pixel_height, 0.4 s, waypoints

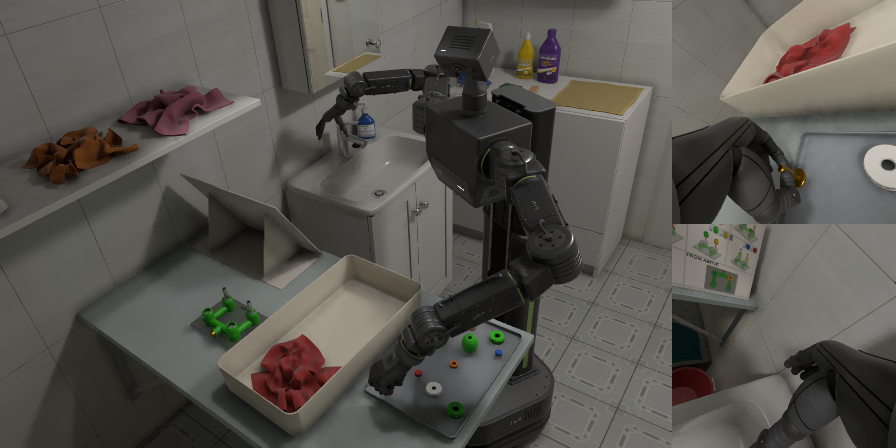R -106 831 1813, 0 100 0, -100 0 6, 81, tips 13 -10 103, 18 89 104, 3 90 105, -11 90 102, -24 88 86. L 0 1000 820, 0 100 0, 99 0 14, 0, tips 15 -29 90, 16 -46 92, 5 -37 57, -8 -34 51, -18 -33 46. Base. Camera 1038, -6 55 83, 99 11 0

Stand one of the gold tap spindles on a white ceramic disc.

R332135207500500500500t500500500 L373369096500492500501t501497499i501504498m500500500r500499499l500499499 B500500500
